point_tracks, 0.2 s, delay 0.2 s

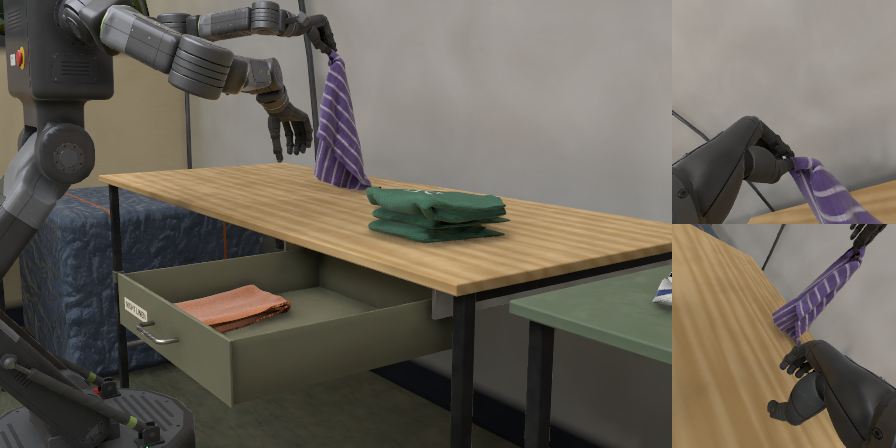R -117 -167 1787, 7 94 33, 37 -33 87, 50, tips 15 14 124, 21 79 125, 4 80 125, -13 80 121, -28 82 109. L -16 -459 2011, 48 62 62, -49 78 -39, 0, tips 15 -40 125, 22 -52 126, 4 -44 124, -13 -47 122, -28 -49 109. Base. Camera 1062, 0 -98 -18
0: (280.3, 100.6, 1.747)
1: (278.5, 155.4, 1.757)
2: (291.4, 147.8, 1.817)
3: (0.015, 0.014, 0.124)
4: (0.021, 0.079, 0.125)
5: (0.004, 0.080, 0.125)
6: (-0.013, 0.080, 0.121)
7: (-0.028, 0.082, 0.109)
10: (305.9, 12.4, 1.937)
11: (327.2, 51.1, 2.007)
12: (331.0, 45.9, 2.015)
13: (0.015, -0.040, 0.125)
14: (0.022, -0.052, 0.126)
15: (0.004, -0.044, 0.124)
16: (-0.013, -0.047, 0.122)
17: (-0.028, -0.049, 0.109)
base: (0.000, 0.000, 0.000)

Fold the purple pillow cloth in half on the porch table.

0: (279.6, 100.7, 1.750)
1: (277.9, 155.4, 1.760)
2: (290.7, 147.9, 1.820)
5: (0.004, 0.079, 0.125)
10: (297.0, 24.3, 1.965)
11: (316.7, 63.4, 2.033)
12: (320.6, 58.5, 2.042)
13: (0.022, -0.083, 0.098)
14: (0.018, -0.024, 0.112)
15: (0.006, -0.035, 0.118)
